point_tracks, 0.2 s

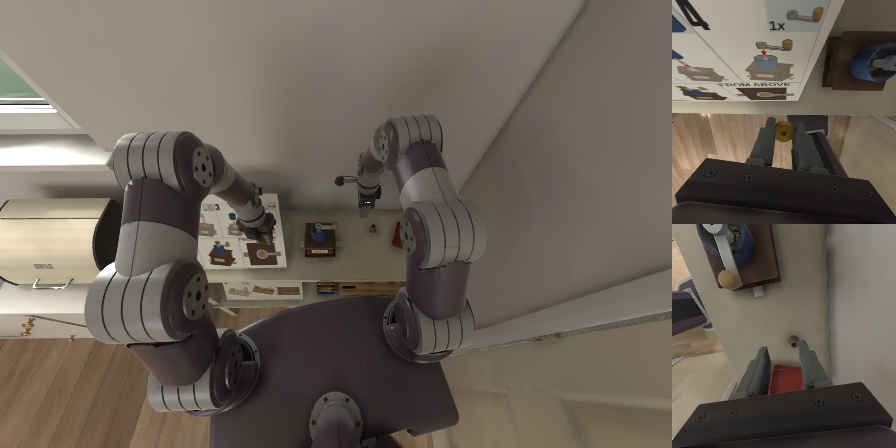R 96 -52 881, -1 52 85, -1 -85 52, 40. L -226 47 787, -1 53 85, 99 15 -8, 25. Camera 1701, 0 -52 -85
0: (366.0, 186.4, 0.778)
1: (362.7, 215.3, 0.866)
2: (361.6, 201.4, 0.896)
10: (253.4, 217.3, 0.685)
11: (270.6, 239.1, 0.785)
12: (256.8, 236.9, 0.789)

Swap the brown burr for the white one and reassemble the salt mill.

0: (376.5, 190.9, 0.816)
1: (372.5, 218.1, 0.904)
2: (371.2, 204.7, 0.934)
10: (271.5, 213.2, 0.692)
11: (282.6, 235.1, 0.792)
12: (276.7, 233.5, 0.795)
